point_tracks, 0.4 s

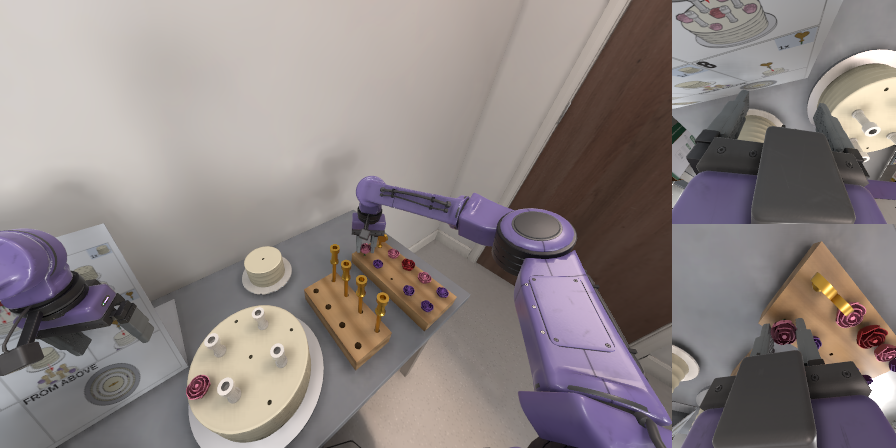R 95 76 722, 0 77 63, 100 4 -5, 33. L -405 209 408, 0 77 63, 98 -13 17, 94. Base. Camera 592, 0 -77 -63
0: (367.9, 217.0, 0.646)
1: (356.1, 246.1, 0.723)
2: (372.7, 246.9, 0.721)
10: (61.8, 301.2, 0.332)
11: (147.5, 330.9, 0.418)
12: (76.1, 344.6, 0.399)
base: (0.000, 0.000, 0.000)

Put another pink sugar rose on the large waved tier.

0: (363.4, 199.3, 0.554)
1: (350.8, 234.8, 0.631)
2: (369.1, 235.6, 0.629)
10: (61.6, 301.2, 0.332)
11: (147.4, 330.9, 0.418)
12: (76.0, 344.6, 0.399)
